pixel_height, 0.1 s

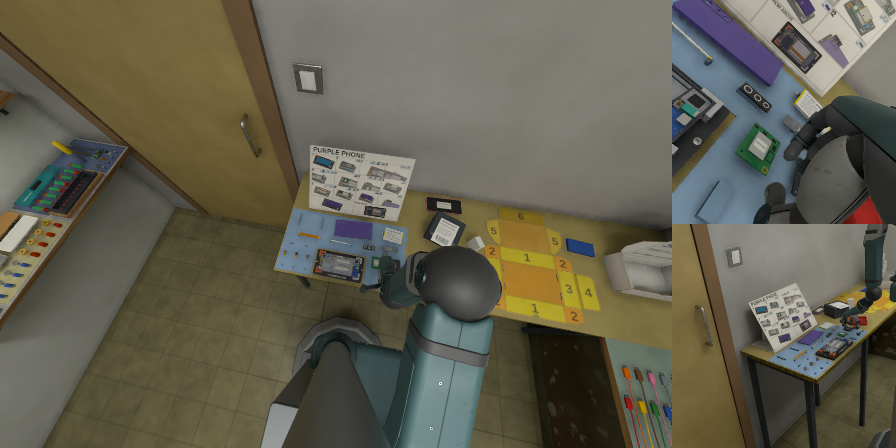R 176 869 188, 0 100 0, 23 0 97, 15, tips 17 25 107, 17 68 108, 6 43 74. Base. Head 100 66. Camera 908, 0 91 41, 100 0 0

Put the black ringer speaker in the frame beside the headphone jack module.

R380270039500500500501t500500500i500500500m500500500 B533500500 E499500
